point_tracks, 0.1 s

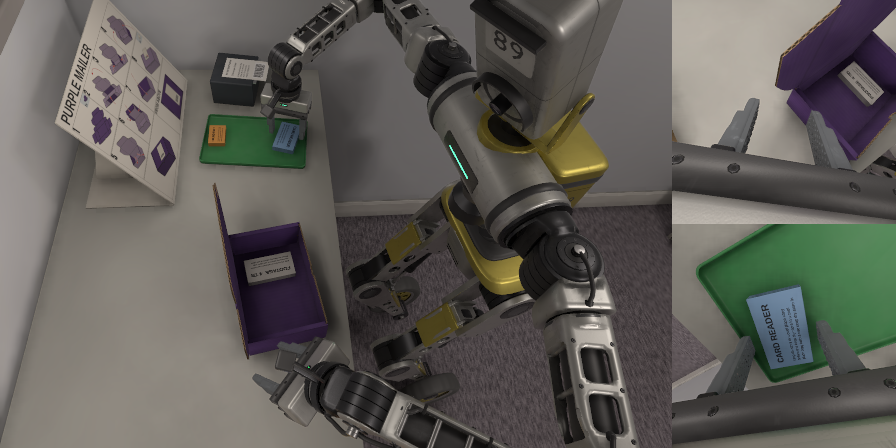R -123 -235 1162, -8 54 83, -98 -21 5, 67. L -99 222 730, -65 1 76, 56 -67 49, 52. Base. Camera 892, 8 -54 -84
0: (285.4, 92.5, 1.062)
1: (302.8, 133.2, 1.160)
2: (269.3, 126.2, 1.164)
10: (320.6, 383.0, 0.639)
11: (286.6, 345.3, 0.748)
12: (258.2, 382.6, 0.712)
base: (0.000, 0.000, 0.000)

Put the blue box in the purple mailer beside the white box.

0: (285.5, 98.2, 1.074)
1: (302.0, 137.6, 1.173)
2: (270.1, 130.8, 1.177)
